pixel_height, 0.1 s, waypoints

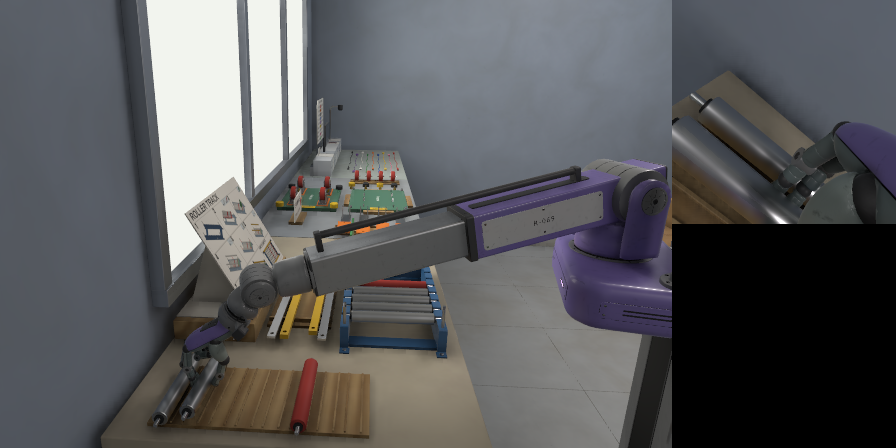R -255 593 869, 0 100 0, -100 0 7, 24, tips 15 28 122, 24 68 123, 6 68 123, -8 30 72, -17 30 63. Base. Camera 633, 0 29 96, 100 -1 0

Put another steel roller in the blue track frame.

R210352091500499501485t502522492i499488497m500488496r500499496l501500497 B500500500
